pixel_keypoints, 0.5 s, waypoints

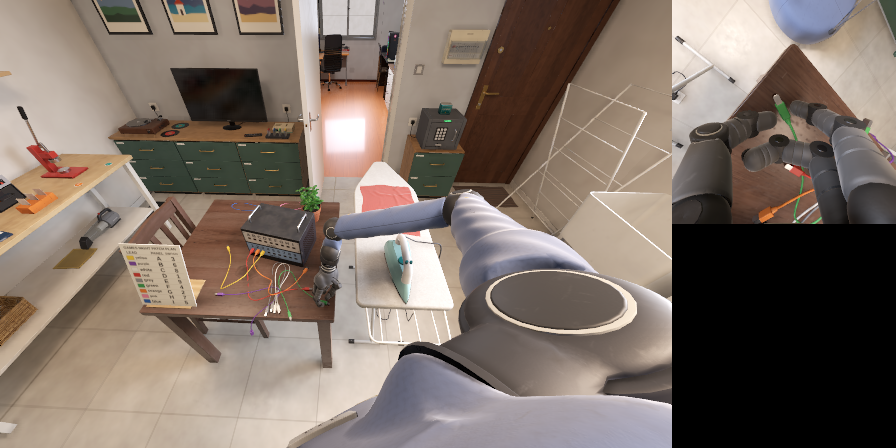R -55 332 1043, -13 85 50, -78 22 -58, 0, tips 0 -20 169, 15 17 178, -15 -25 119. Base. Camera 1731, 0 -72 -69

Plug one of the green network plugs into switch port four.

R489581504487609504484612504t500502497i500500500m500500500 B500500500
